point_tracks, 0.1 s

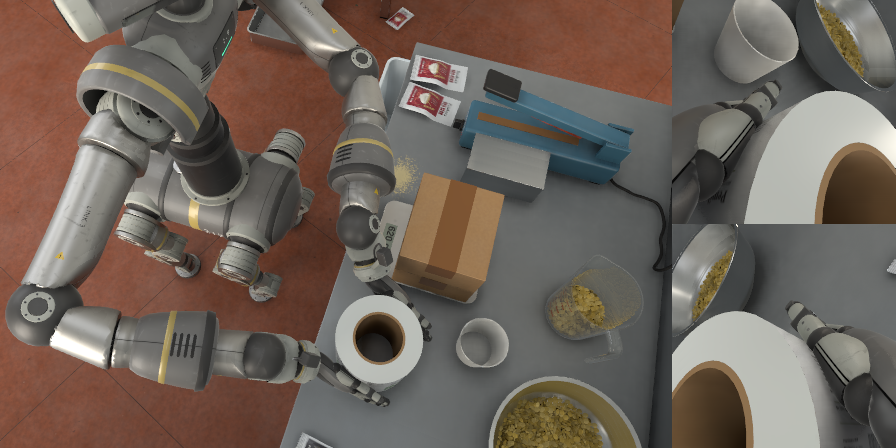R 69 221 869, 82 -40 41, 33 92 23, 24, tips 49 87 61, 22 119 84, 4 129 85, -15 122 82, -33 105 69. L 91 199 880, -19 97 -15, -82 -23 -51, 24, tips 47 -87 62, 22 -118 85, 3 -129 85, -15 -122 82, -33 -105 70. Camera 997, 0 -38 -92
0: (316.1, 392.4, 0.820)
1: (371.9, 343.2, 0.864)
2: (379.9, 365.6, 0.874)
3: (0.049, 0.087, 0.061)
4: (0.022, 0.119, 0.084)
5: (0.004, 0.129, 0.085)
6: (-0.015, 0.122, 0.082)
7: (-0.033, 0.105, 0.069)
10: (400.3, 270.5, 0.898)
11: (378.5, 338.5, 0.869)
12: (398.3, 341.5, 0.892)
13: (0.047, -0.087, 0.062)
14: (0.022, -0.118, 0.085)
15: (0.003, -0.129, 0.085)
16: (-0.015, -0.122, 0.082)
17: (-0.033, -0.105, 0.070)

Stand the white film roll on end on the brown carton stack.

0: (323.7, 384.1, 0.824)
1: (377.9, 334.6, 0.869)
2: (386.1, 357.1, 0.879)
3: (0.046, 0.088, 0.063)
4: (0.022, 0.121, 0.081)
6: (-0.015, 0.121, 0.082)
7: (-0.033, 0.101, 0.074)
10: (393.8, 276.8, 0.891)
11: (370.9, 345.3, 0.863)
12: (391.2, 348.3, 0.885)
13: (0.046, -0.087, 0.062)
14: (0.022, -0.121, 0.081)
17: (-0.034, -0.104, 0.070)
